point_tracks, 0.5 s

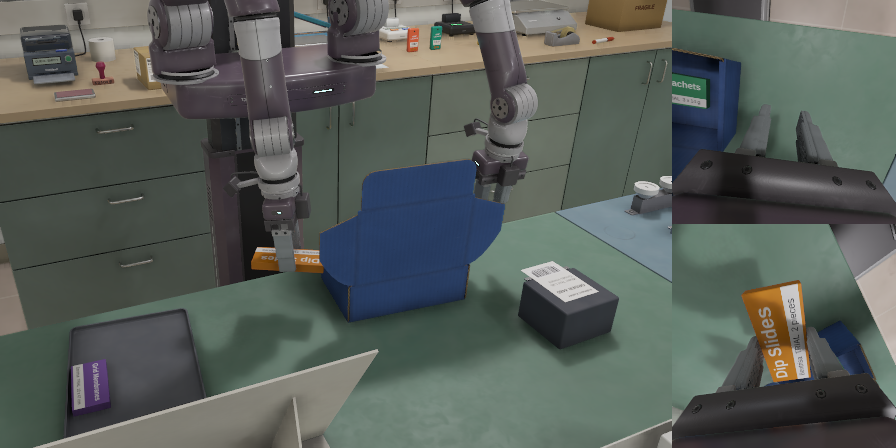R -82 56 1129, 10 89 44, 9 -45 89, 54. L 302 -34 1260, -6 80 59, 94 -15 29, 34. Base. Camera 689, 1 -89 -46
0: (279.9, 192.7, 1.076)
1: (285.7, 265.0, 1.096)
2: (292.1, 244.4, 1.162)
10: (500.3, 153.5, 1.189)
11: (499.2, 204.2, 1.268)
12: (475.3, 208.0, 1.253)
base: (0.000, 0.000, 0.000)

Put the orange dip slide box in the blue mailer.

0: (343.8, 181.5, 1.116)
1: (353.8, 250.3, 1.141)
2: (346.1, 231.5, 1.204)
10: (500.5, 153.4, 1.189)
11: (499.5, 204.2, 1.268)
12: (475.5, 208.0, 1.252)
